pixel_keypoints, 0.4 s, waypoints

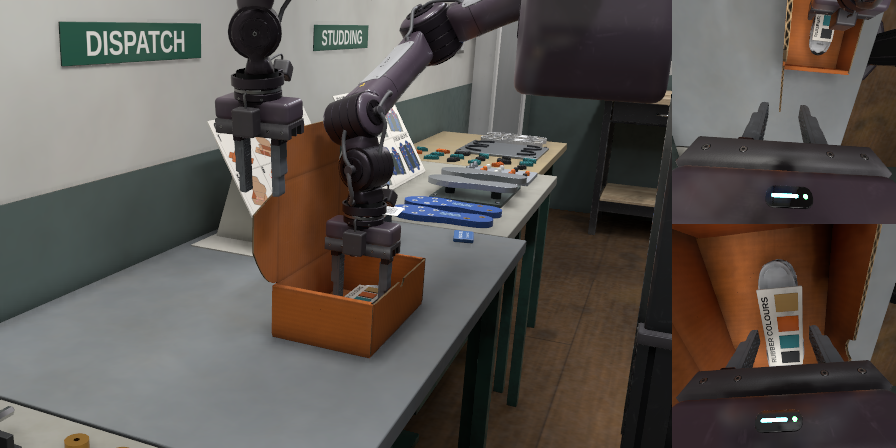R 39 113 1216, -4 96 27, 91 14 -39, 66. L -102 -55 1048, 1 93 36, 91 14 -38, 40. Base. Camera 477, 4 -96 -27

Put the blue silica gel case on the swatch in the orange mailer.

R529443493496544497558560490 L422311500 B500500500
